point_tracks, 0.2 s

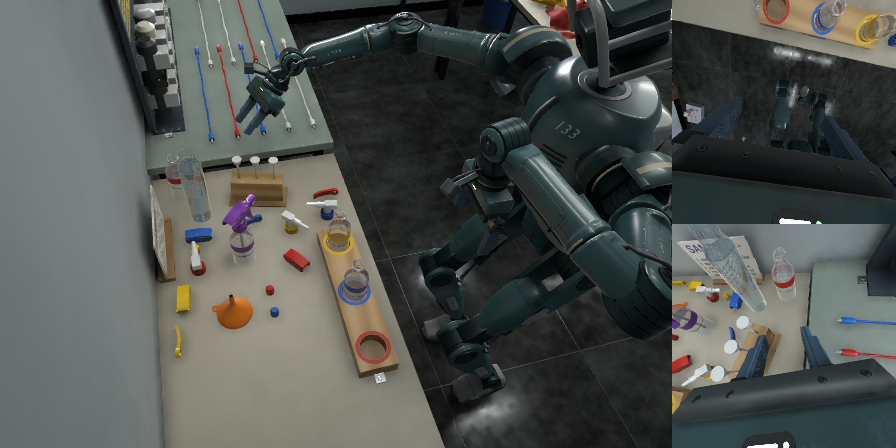R -246 -268 1368, -64 71 30, -52 -68 52, 46. L 256 0 961, -5 63 78, -22 -76 61, 110. Base. Camera 1087, 4 -63 -78
0: (270.1, 87.9, 1.332)
1: (248.7, 130.4, 1.351)
2: (238.2, 116.2, 1.385)
10: (488.6, 178.6, 0.867)
11: (458.3, 197.6, 1.000)
12: (484.4, 250.4, 0.921)
base: (0.000, 0.000, 0.000)

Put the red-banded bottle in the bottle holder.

0: (269.5, 88.5, 1.333)
1: (248.1, 131.0, 1.352)
2: (237.7, 116.8, 1.386)
10: (487.2, 179.1, 0.868)
11: (457.2, 198.0, 1.000)
12: (483.2, 250.8, 0.921)
base: (0.029, 0.001, 0.010)
